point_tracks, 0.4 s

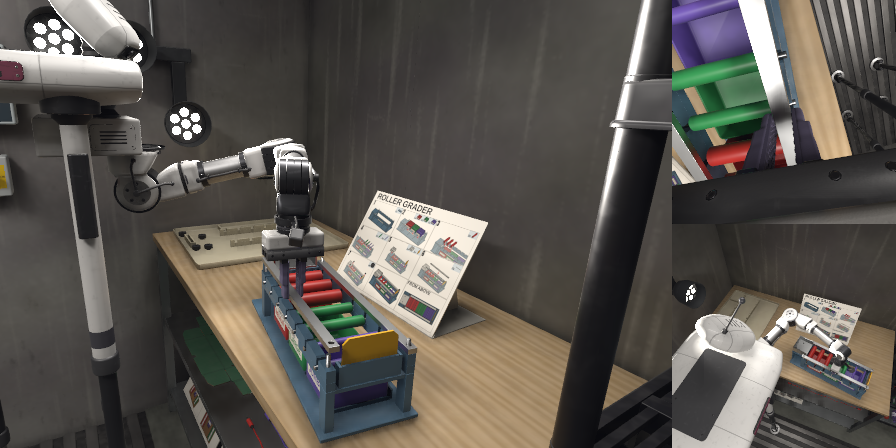R -85 131 841, -4 97 24, -92 6 -38, 18. Base. Camera 516, 4 -96 -27
0: (292.2, 230.6, 0.812)
1: (300.6, 288.6, 0.848)
2: (282.1, 290.9, 0.834)
base: (0.000, 0.000, 0.000)

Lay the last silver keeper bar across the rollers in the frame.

0: (291.0, 230.6, 0.815)
1: (295.1, 289.1, 0.846)
2: (285.4, 290.3, 0.839)
